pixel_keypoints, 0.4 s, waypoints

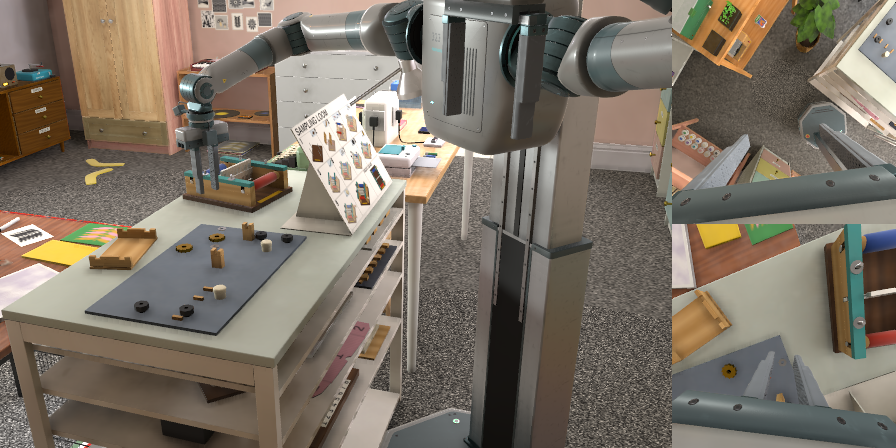R -339 -98 1788, 2 92 38, 74 -27 62, 35. L 187 -135 852, 2 92 38, -45 -33 83, 128. Base. Camera 698, -2 -92 -38

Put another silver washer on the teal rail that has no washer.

R370418436365491439385483436 L653190499612322500686358500 B500500500
